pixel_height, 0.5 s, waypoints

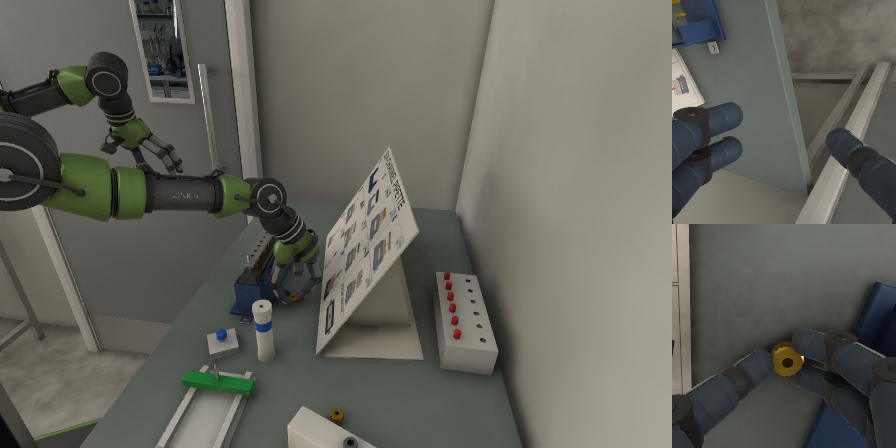R -78 512 632, -7 100 -2, -97 -8 -22, 11, tips 0 -15 145, 12 13 147, -12 13 146. L -400 333 856, 53 85 1, -77 48 42, 50, tips 0 34 146, 12 -33 147, -12 -33 147. Base. Camera 533, 1 47 88, 100 -2 0

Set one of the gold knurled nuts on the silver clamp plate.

R317236108500488500489t500506497i500495498m500497499 L166173200500500500501t500500500i500500500m500500500 B500500500
